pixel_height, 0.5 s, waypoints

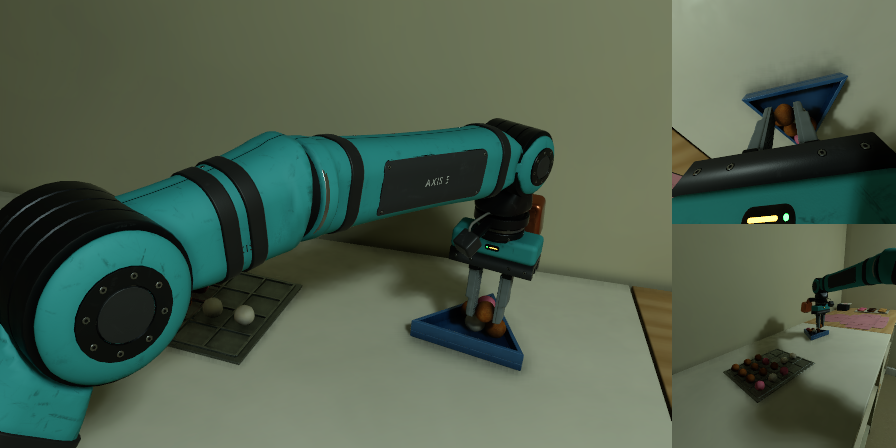R 230 489 790, -1 100 0, -89 0 46, 27. Camera 558, 2 42 91, 100 -5 0

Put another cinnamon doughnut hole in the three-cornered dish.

R481321048500500500499
